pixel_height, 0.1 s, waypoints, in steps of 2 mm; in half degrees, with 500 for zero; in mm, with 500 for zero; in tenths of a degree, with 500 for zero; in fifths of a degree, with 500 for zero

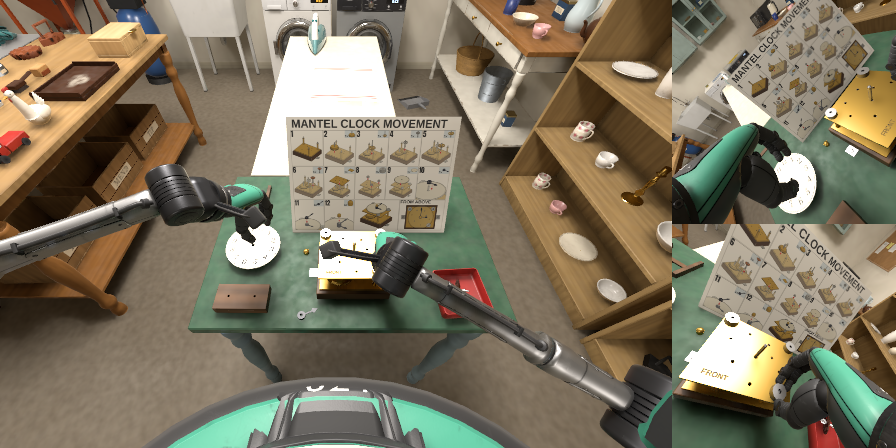R 93 521 293, -1 100 1, 24 0 97, 16, tips 12 30 124, 23 63 125, 6 60 125, -10 42 56, -22 42 51. L -162 458 351, 0 100 1, -34 1 -94, 34, tips 15 -22 125, 23 -71 126, 6 -71 125, -10 -40 66, -22 -39 59. Base. Head 0 52. Camera 1490, 0 78 62, 100 0 0

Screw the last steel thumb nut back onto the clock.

R378267484500563500484t508514497i499496499m500496498r500501500l501499501 L256227515499500500499t500500500m500500500r500500500l500500500 B500500500 E497496
